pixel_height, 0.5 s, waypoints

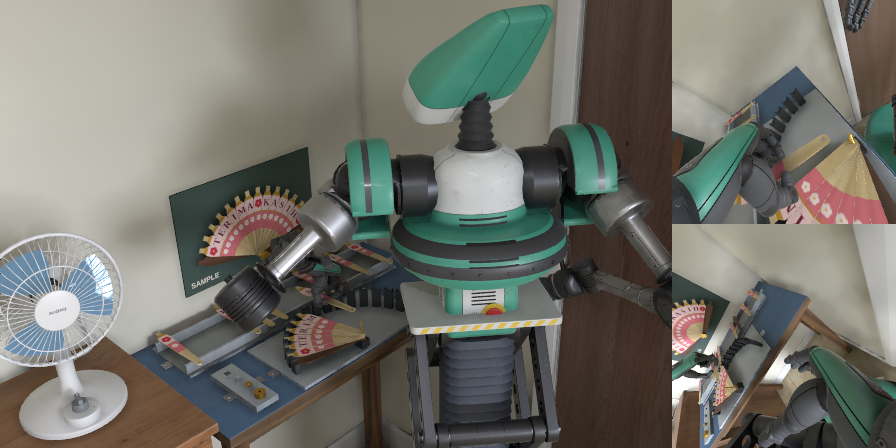R 311 907 1487, -95 23 -20, -5 52 85, 96, tips 15 -12 123, 21 106 124, 4 106 125, -13 107 122, -28 104 102. L -69 934 1565, 1 100 -1, -67 0 -74, 10, tips 18 -28 106, 18 -62 108, 7 -44 69, -10 -41 61, -22 -40 55. Base. Camera 1015, -2 42 91, 100 6 0

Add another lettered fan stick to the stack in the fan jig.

R492300108500500500500i500500500r500500500 L340308074499499500497t500499499i500502499m500500500r500500500l500500500 B500500500
